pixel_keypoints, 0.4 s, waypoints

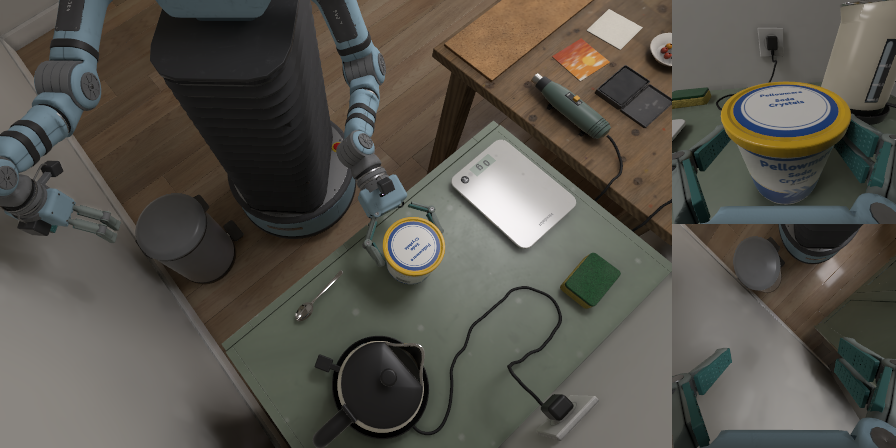R -500 13 843, 8 36 93, 99 5 -11, 120. L 149 51 830, 47 87 -12, -88 47 -10, 120. Camera 874, -8 -36 -93

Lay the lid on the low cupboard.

R206473500217506500283511499 L538429451535538483595485495
